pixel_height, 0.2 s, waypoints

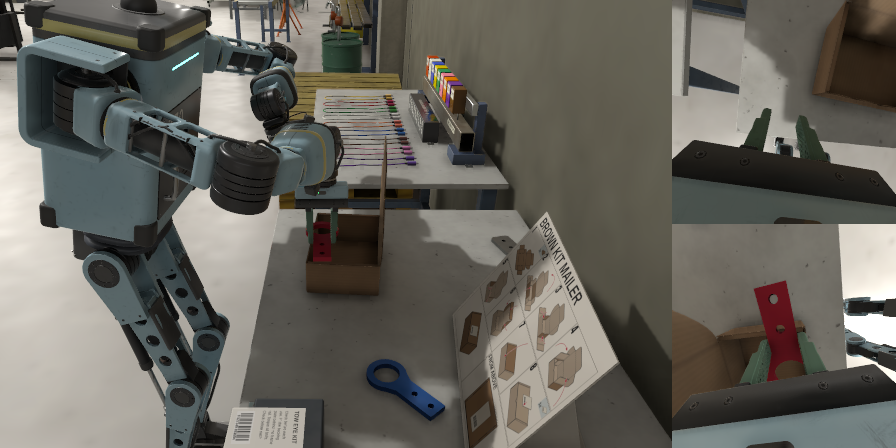R -27 581 1041, 1 98 -17, -100 0 -3, 38. L -99 574 1365, 35 94 -3, -9 0 -100, 36. Base. Camera 725, 0 47 88, 100 -1 0

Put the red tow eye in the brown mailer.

R330214142500522500490 L297175151500500500500 B500499500
